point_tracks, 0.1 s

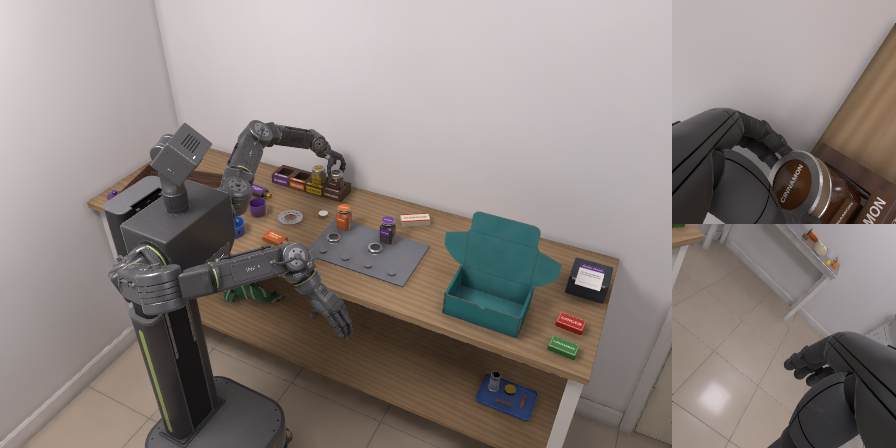R -11 239 1432, 2 81 59, 87 28 -41, 81, tips 13 -10 103, 18 89 104, 3 90 105, -11 90 102, -24 88 86. L -1 -209 2393, 1 81 59, -75 40 -53, 48, tips 14 -8 105, 20 -69 105, 5 -68 105, -8 -33 49, -18 -34 45. Base. Camera 1348, -2 -81 -59
0: (329.3, 284.6, 1.362)
1: (312.7, 314.4, 1.453)
2: (348.6, 328.9, 1.412)
3: (0.013, -0.010, 0.103)
4: (0.018, 0.089, 0.104)
5: (0.003, 0.090, 0.105)
6: (-0.011, 0.090, 0.102)
7: (-0.024, 0.088, 0.086)
10: (334.4, 145.0, 2.322)
11: (328.4, 174.3, 2.375)
12: (341.0, 168.3, 2.411)
13: (0.014, -0.008, 0.105)
14: (0.020, -0.069, 0.105)
15: (0.005, -0.068, 0.105)
16: (-0.008, -0.033, 0.049)
17: (-0.018, -0.034, 0.045)
base: (0.000, 0.000, 0.000)

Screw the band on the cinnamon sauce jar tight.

0: (329.3, 284.6, 1.362)
1: (312.8, 314.5, 1.453)
2: (348.7, 329.0, 1.412)
10: (334.1, 145.9, 2.322)
11: (328.4, 173.1, 2.388)
12: (341.1, 171.2, 2.398)
13: (0.011, -0.015, 0.104)
14: (0.020, -0.066, 0.105)
15: (0.005, -0.064, 0.104)
16: (-0.009, -0.034, 0.049)
17: (-0.018, -0.034, 0.044)
